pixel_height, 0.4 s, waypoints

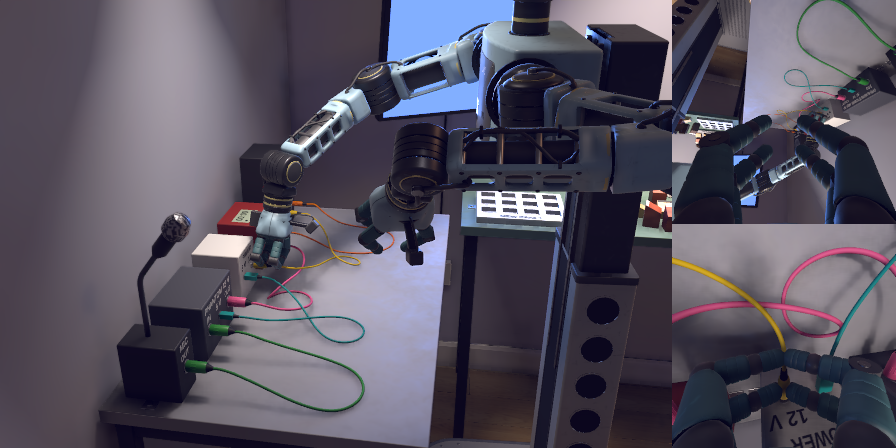R -153 675 1273, -16 97 -18, -18 -21 -96, 0, tips 19 -6 108, 19 6 108, -19 9 107, -19 -9 107. L 72 423 905, -10 74 66, -99 0 -15, 25, tips 19 21 131, 19 -20 131, -19 -20 131, -19 21 131. Base. Camera 717, -1 41 91, 100 2 0

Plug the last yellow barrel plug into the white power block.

R266271040500500500500t500506495i500491493m500492493r500508494 L389234294500500500501i500500500r500501500 B500500500
